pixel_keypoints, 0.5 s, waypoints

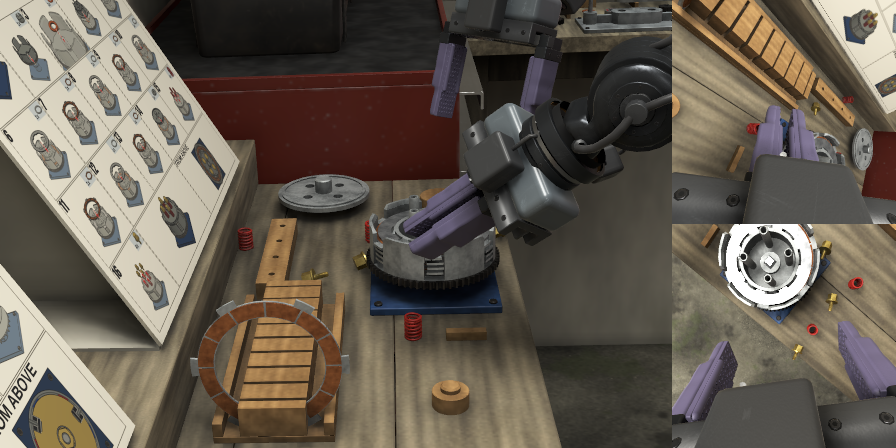R 149 -110 1038, -19 97 15, -73 -24 64, 94. L 76 9 856, -70 50 51, -23 -84 50, 9. Base. Camera 468, -5 -92 -40

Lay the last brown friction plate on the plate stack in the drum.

R672156500 L597357400509535400510569378
